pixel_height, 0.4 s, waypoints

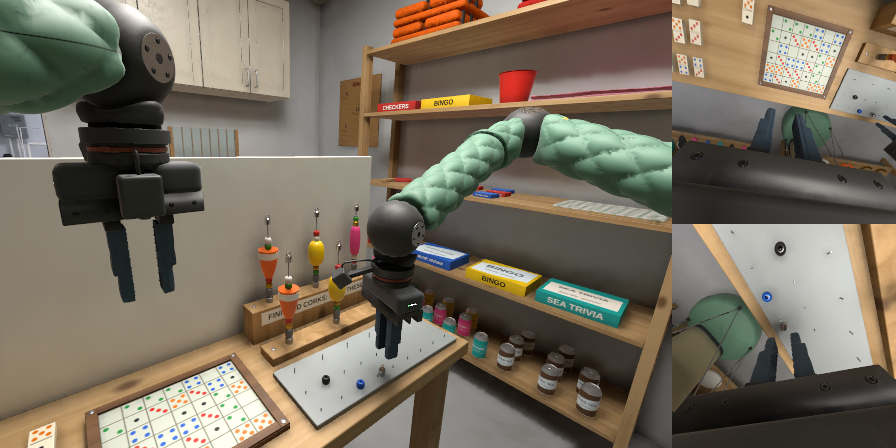R 96 334 476, 0 100 0, -41 0 91, 19. L -189 144 299, 0 100 0, 77 0 63, 24. Camera 401, 1 25 97, 100 -3 0

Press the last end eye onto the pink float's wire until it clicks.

R384365025 L146282257
